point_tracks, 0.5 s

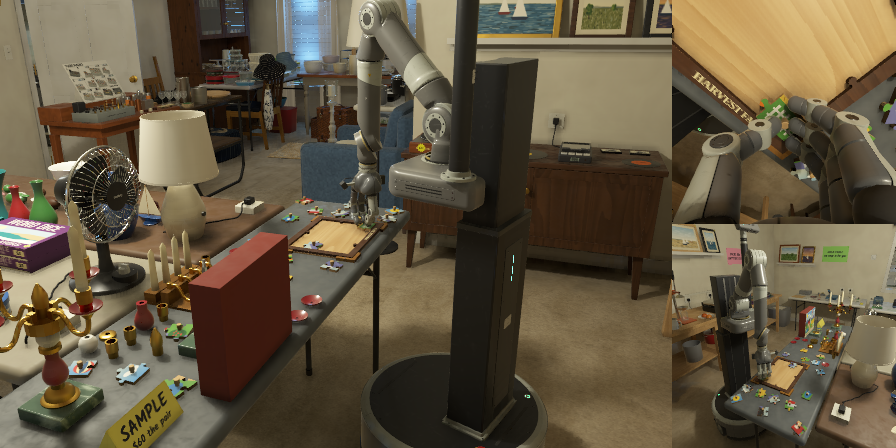R 107 -18 2046, 0 92 38, -39 -35 85, 8, tips 0 -15 176, 30 13 178, 0 16 178, -30 13 178. Base. Camera 722, -2 -94 -34
0: (366.3, 185.2, 2.000)
1: (367.3, 219.1, 2.034)
2: (363.8, 216.4, 2.058)
3: (0.000, -0.015, 0.176)
4: (0.030, 0.013, 0.178)
5: (0.000, 0.016, 0.178)
6: (-0.030, 0.013, 0.178)
base: (0.000, 0.000, 0.000)

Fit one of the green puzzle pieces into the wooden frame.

0: (366.3, 186.6, 2.002)
1: (367.5, 220.6, 2.035)
2: (363.6, 217.6, 2.061)
3: (0.000, -0.017, 0.176)
4: (0.030, 0.016, 0.178)
5: (0.000, 0.018, 0.178)
6: (-0.030, 0.016, 0.178)
